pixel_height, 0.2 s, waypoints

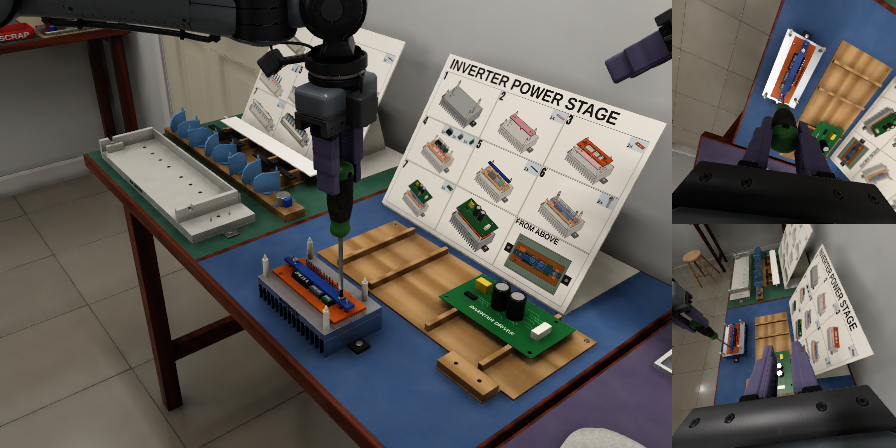R 327 220 718, -46 64 61, 80 0 60, 22. L 1 354 712, 2 100 1, 63 -2 77, 31. Base. Camera 601, 0 51 86, 100 1 0

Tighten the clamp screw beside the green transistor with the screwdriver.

R628064381500500500500 L338176245500558500491 B500500501
